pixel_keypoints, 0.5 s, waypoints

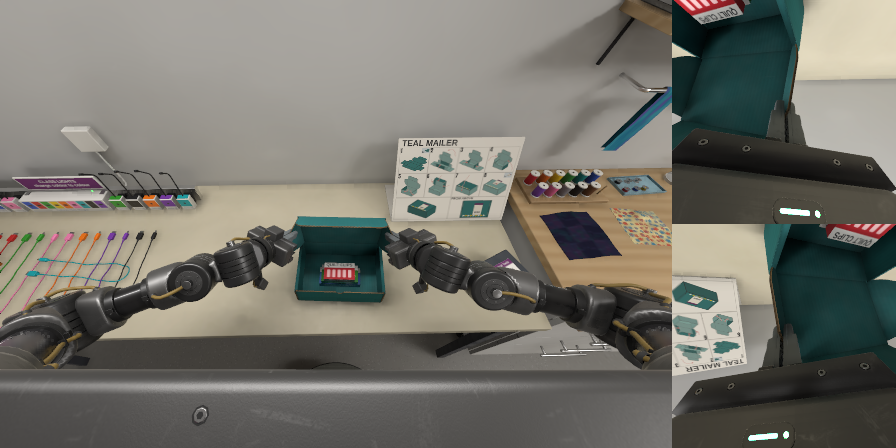R 149 34 685, -31 -26 91, -91 37 -20, 2. L -121 29 690, 35 -24 90, -88 -41 23, 2. Base. Head 0 55. Camera 787, 0 -57 -82

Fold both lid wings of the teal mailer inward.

R566562496552525493547526498 L441558494457522492461524497
